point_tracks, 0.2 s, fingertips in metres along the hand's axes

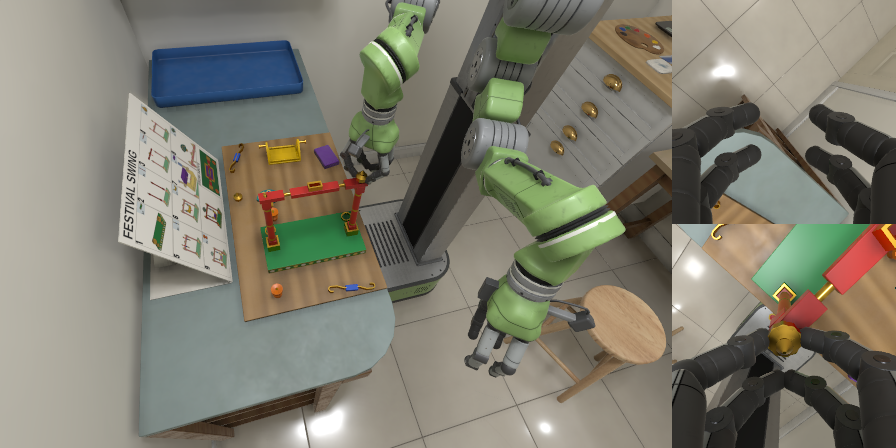R 66 -117 742, -7 54 84, -86 -45 22, 17, tips 18 -16 146, 18 17 146, -18 5 145, -18 -5 146. L 234 199 536, -13 79 60, -40 51 -76, 36, tips 18 26 147, 18 -26 146, -18 -26 146, -18 26 146. Base. Camera 813, 8 -54 -84
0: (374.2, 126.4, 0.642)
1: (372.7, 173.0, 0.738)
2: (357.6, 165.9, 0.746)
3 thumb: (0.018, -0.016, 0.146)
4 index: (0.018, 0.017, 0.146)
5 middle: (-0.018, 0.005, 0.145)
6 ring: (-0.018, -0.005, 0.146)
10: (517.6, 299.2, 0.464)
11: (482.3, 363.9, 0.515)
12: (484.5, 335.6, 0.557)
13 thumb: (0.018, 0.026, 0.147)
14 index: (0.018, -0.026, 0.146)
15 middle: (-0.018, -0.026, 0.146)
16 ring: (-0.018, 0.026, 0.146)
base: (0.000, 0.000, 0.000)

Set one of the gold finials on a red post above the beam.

0: (374.0, 127.0, 0.643)
1: (372.2, 173.1, 0.740)
2: (357.9, 166.4, 0.748)
3 thumb: (0.018, -0.017, 0.146)
4 index: (0.018, 0.019, 0.146)
5 middle: (-0.018, 0.006, 0.146)
6 ring: (-0.018, -0.007, 0.146)
10: (517.4, 299.4, 0.464)
11: (482.1, 364.2, 0.515)
12: (484.4, 335.7, 0.557)
14 index: (0.018, -0.027, 0.146)
15 middle: (-0.018, -0.025, 0.147)
16 ring: (-0.018, 0.025, 0.147)
